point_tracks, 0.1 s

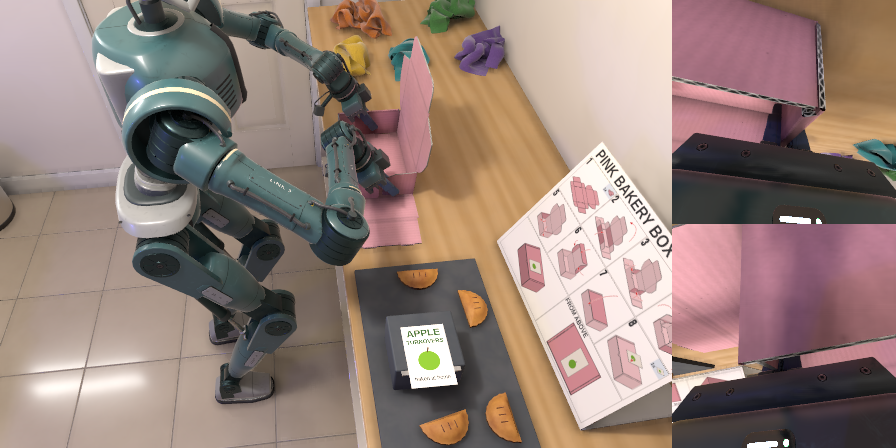R 135 -83 1265, 62 47 63, -10 -74 66, 2. L 96 -267 1419, 56 52 65, -8 -75 66, 9. Base. Camera 917, -3 -67 -74
0: (361.9, 160.3, 1.190)
1: (392.6, 191.2, 1.258)
2: (390.9, 184.7, 1.273)
10: (346.5, 92.1, 1.341)
11: (370.6, 119.3, 1.428)
12: (371.9, 126.0, 1.410)
base: (0.000, 0.000, 0.000)

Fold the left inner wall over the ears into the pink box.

0: (362.0, 162.3, 1.193)
1: (393.3, 192.5, 1.260)
2: (391.8, 186.6, 1.274)
10: (346.3, 95.9, 1.347)
11: (370.3, 122.8, 1.435)
12: (371.6, 129.5, 1.416)
